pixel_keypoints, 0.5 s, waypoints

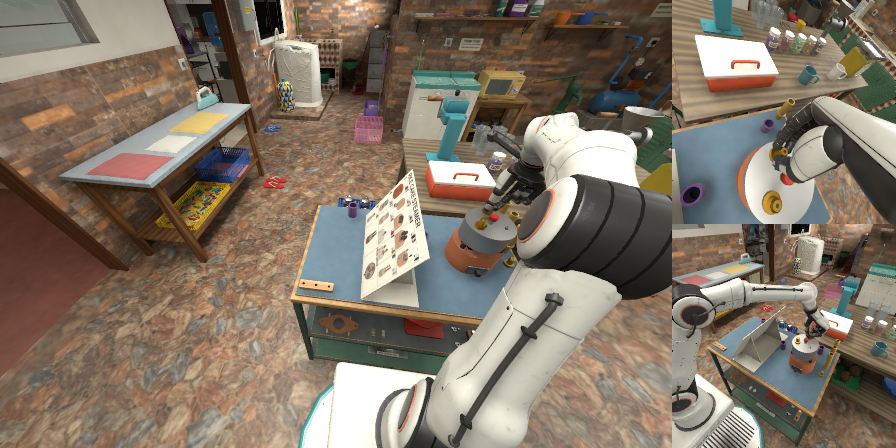R 526 -64 756, -20 70 68, 82 -25 51, 9, tips 21 50 176, 34 78 177, 9 82 177, -14 61 79, -31 59 72. Base. Camera 730, 0 -71 -71

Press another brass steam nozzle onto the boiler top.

R678430513651475515653474508t502519493i498492497m500490496r499500500l501500500 B500500500
